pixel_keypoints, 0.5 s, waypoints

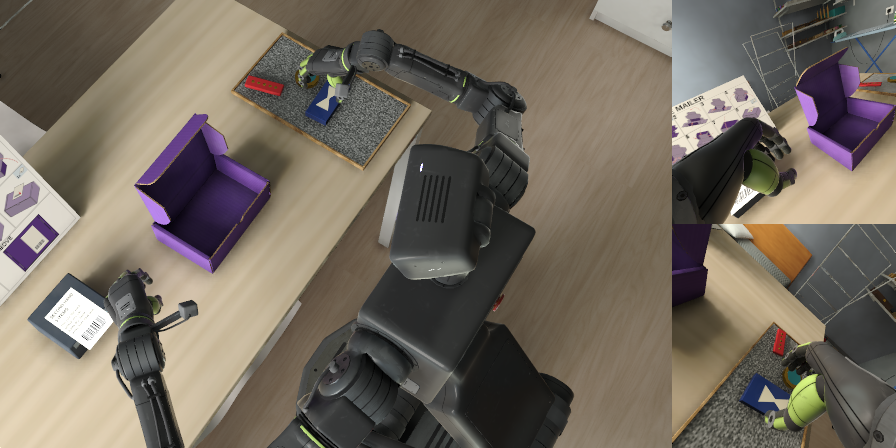R -30 -300 1721, -5 42 91, -87 -46 16, 71, tips 15 4 124, 21 89 125, 4 90 126, -13 90 122, -27 90 109. L -342 124 1422, 9 3 100, 59 80 -8, 21, tips 15 -29 124, 22 -65 125, 4 -65 125, -13 -65 122, -27 -68 109. Base. Camera 2306, 4 -42 -91

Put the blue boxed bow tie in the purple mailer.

R488277540503336537470310537t500500500m500500499r500500500l500502500 L292605500323614500308583500t500500500i499501500m500500500r500500500l500501500 B500500500
